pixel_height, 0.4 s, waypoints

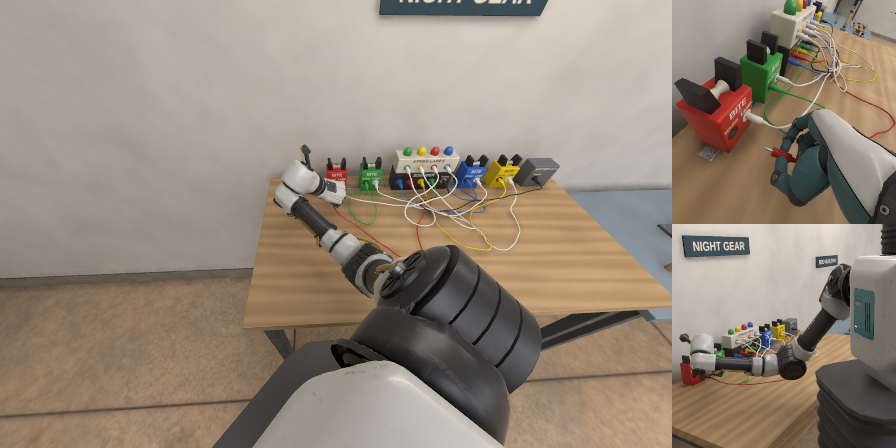R -5 581 617, -8 92 39, 99 4 11, 1, tips 20 35 106, 21 56 108, 6 45 63, -10 43 56, -22 42 51. Base. Head -51 49. Camera 627, 1 76 65, 100 -1 0

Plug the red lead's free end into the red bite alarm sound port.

R332195035499506498499t500511494i500489494m500499501r500499500l500500500 B500500500
